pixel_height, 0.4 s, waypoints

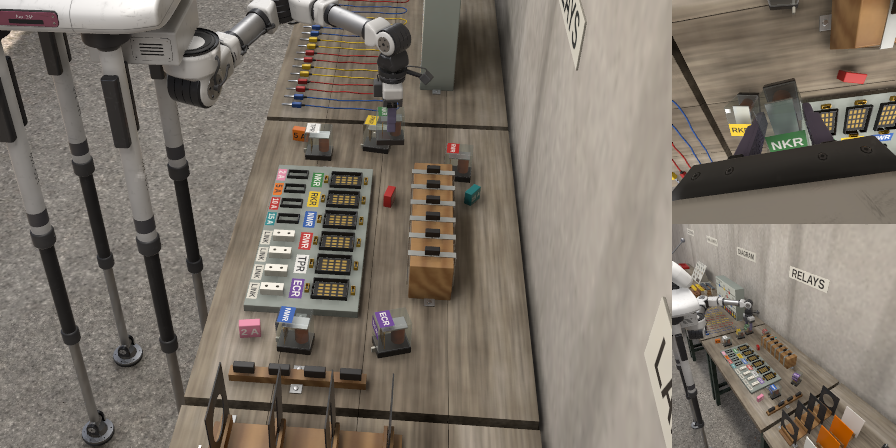R 125 1167 1845, 0 100 0, 0 0 -100, 50. Base. Camera 1312, -1 63 78, 100 1 0

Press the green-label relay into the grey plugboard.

R355139131499509501490 B500500500
